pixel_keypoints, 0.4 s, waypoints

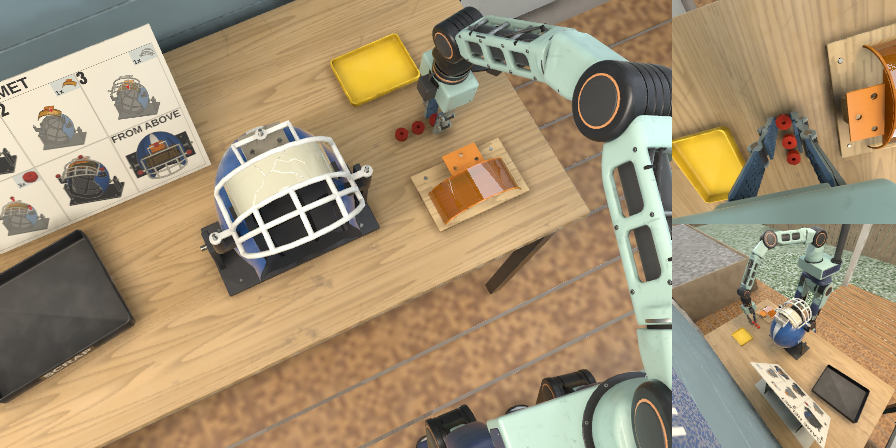R 191 -204 1363, 0 31 95, 43 86 -28, 26. Base. Camera 1976, 0 -31 -95

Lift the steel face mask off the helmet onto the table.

R607292497592321498605356496 B500499500
